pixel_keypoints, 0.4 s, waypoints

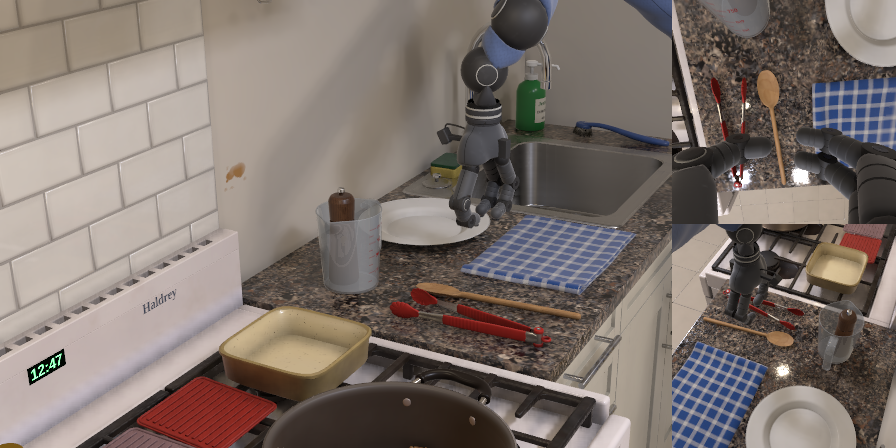R 251 -7 1785, 3 93 37, 64 -31 71, 26, tips 0 -25 158, 15 23 160, -15 23 160. Camera 789, -3 -93 -36

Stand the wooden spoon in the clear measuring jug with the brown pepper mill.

R642439501635544499645529504t500500500i500501501m500501501
